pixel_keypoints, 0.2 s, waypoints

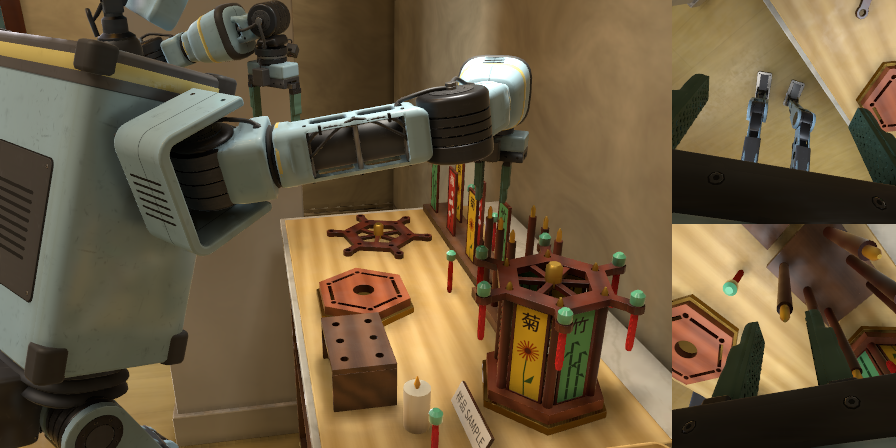R 290 -56 1212, 3 92 39, 91 14 -40, 34. L -131 -232 1418, 3 91 40, 75 24 -61, 110. Base. Camera 683, -3 -92 -40

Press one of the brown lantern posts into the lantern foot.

R657363501 L436258500 B500500500
